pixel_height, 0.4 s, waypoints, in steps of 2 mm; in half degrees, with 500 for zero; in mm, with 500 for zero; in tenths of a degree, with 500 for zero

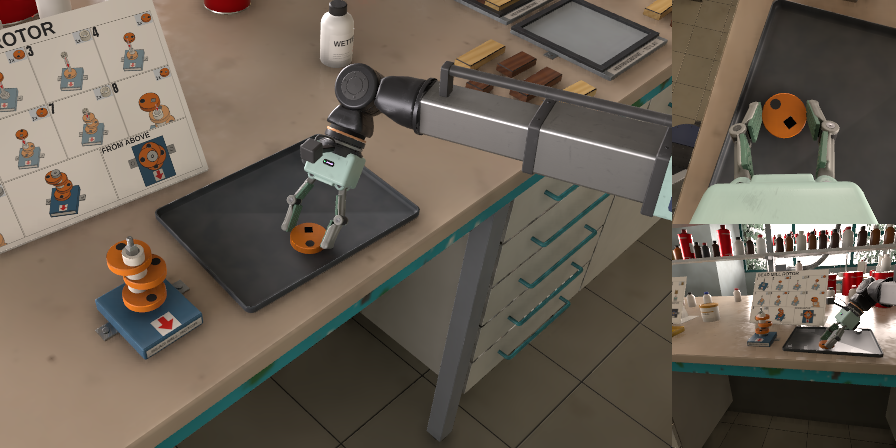R -10 823 853, -33 76 -56, -86 0 51, 57. Base. Camera 1746, 3 69 73, 100 -4 0

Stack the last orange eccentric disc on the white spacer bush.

R299212485500516500491 B500500500
